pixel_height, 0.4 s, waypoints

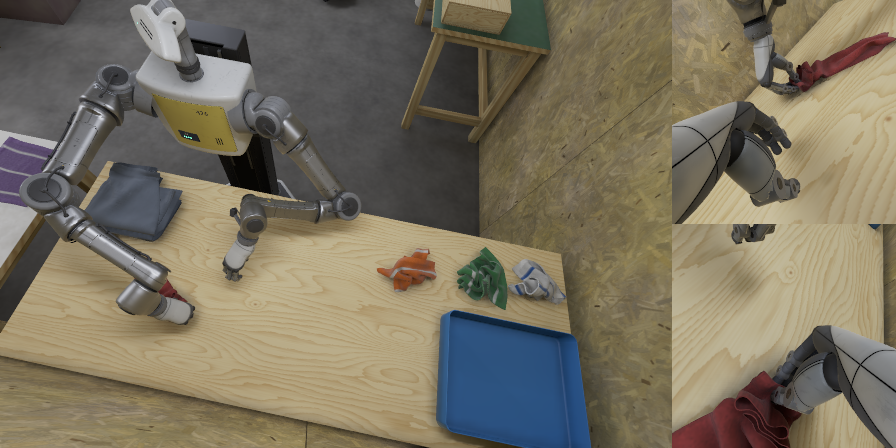R -441 1127 184, -34 94 10, 90 35 -26, 2, tips 16 38 135, 25 56 136, 9 56 137, -11 52 132. L -255 1075 331, 0 100 0, 53 0 85, 43, tips 14 -21 134, 25 -80 135, 6 -81 135, -11 -81 131. Base. Camera 1150, 7 90 42, 100 -8 0

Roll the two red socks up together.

R180309032496500485498t508551472i494474486m496484491r500500500 L239264075500500499500t500500500i500500500m500500500r500500500 B500500500
